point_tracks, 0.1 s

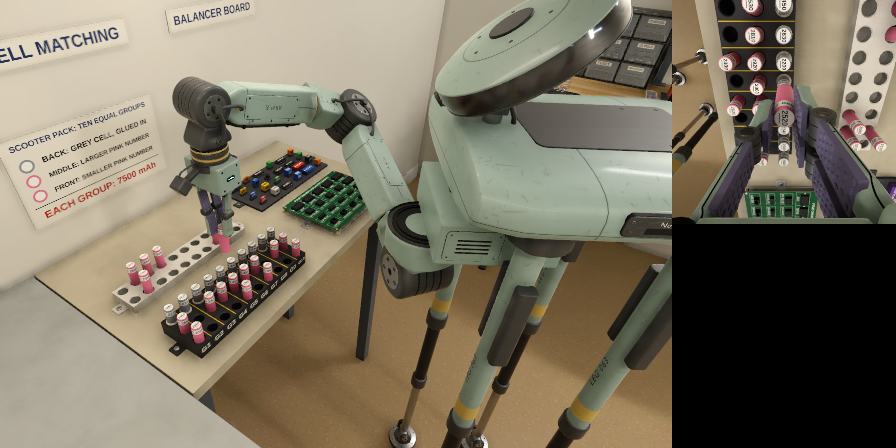R -221 2 824, -3 80 60, -84 -35 42, 16. Base. Camera 668, 4 -80 -60
0: (212.3, 170.2, 0.751)
1: (227.9, 227.5, 0.816)
2: (214.5, 220.9, 0.831)
base: (0.000, 0.000, 0.000)

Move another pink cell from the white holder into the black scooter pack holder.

0: (209.6, 184.6, 0.717)
1: (225.3, 243.0, 0.782)
2: (213.1, 236.8, 0.795)
